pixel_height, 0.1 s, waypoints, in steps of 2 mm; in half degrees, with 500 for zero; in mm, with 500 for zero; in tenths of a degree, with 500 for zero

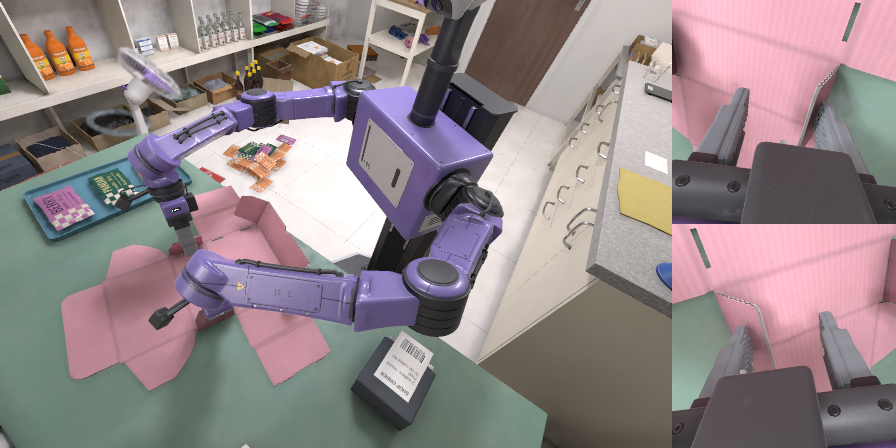R -267 632 458, 21 92 -33, 50 -39 -77, 61. L -179 632 323, -21 92 33, 50 39 -77, 60. Base. Camera 1502, 10 74 66, 99 -14 0

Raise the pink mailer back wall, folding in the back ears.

R185238436495499495499 L211296443502500502499 B500500500
